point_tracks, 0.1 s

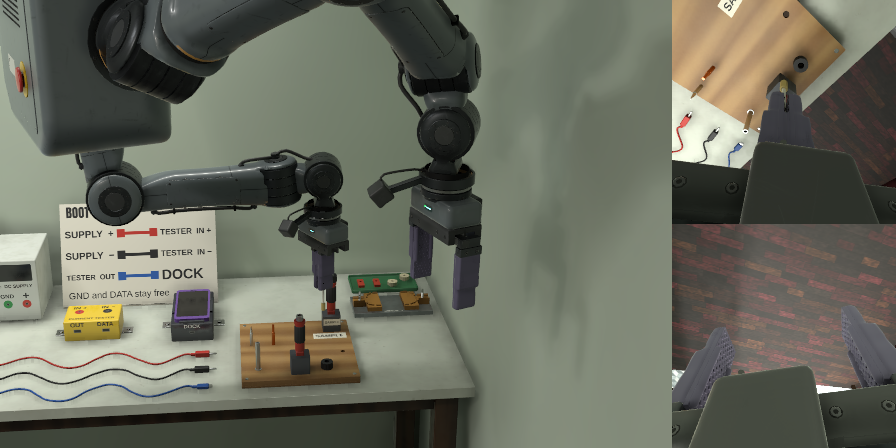R 137 76 1290, 0 93 36, 44 33 -84, 94. L -24 107 1846, 0 93 37, 58 30 -76, 2. Base. Camera 948, 0 -93 -36
0: (444.9, 194.4, 1.246)
1: (418.3, 265.7, 1.337)
2: (464.9, 299.0, 1.242)
10: (322.0, 220.3, 1.802)
11: (325.7, 282.7, 1.838)
12: (318.9, 278.6, 1.855)
base: (0.000, 0.000, 0.000)

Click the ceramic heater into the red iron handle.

0: (444.6, 194.5, 1.246)
1: (418.1, 265.8, 1.337)
2: (464.7, 299.1, 1.242)
10: (307.1, 216.1, 1.773)
11: (310.3, 279.5, 1.809)
12: (304.2, 275.7, 1.824)
